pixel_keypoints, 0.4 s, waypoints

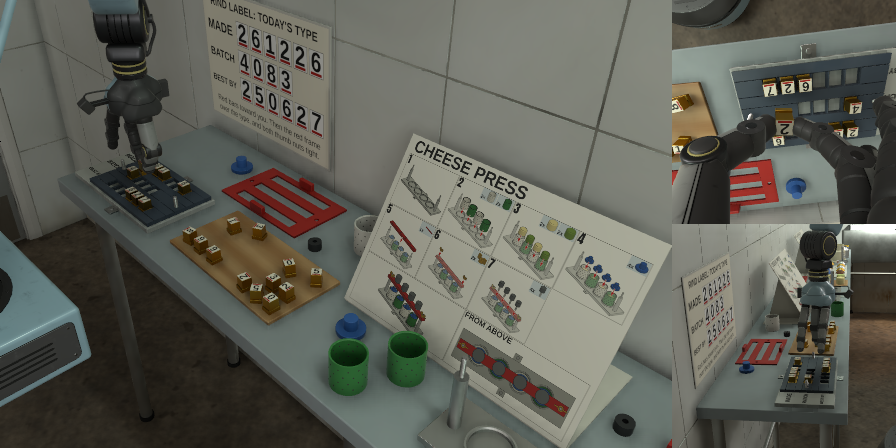R -377 -129 1291, -3 81 59, -56 -50 66, 12, tips 0 -19 175, 30 99 175, 0 17 178, -30 100 174. Camera 735, 1 -83 -56

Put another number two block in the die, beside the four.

R268317552280399552275393545t500519491i500499501m500469484r500496502
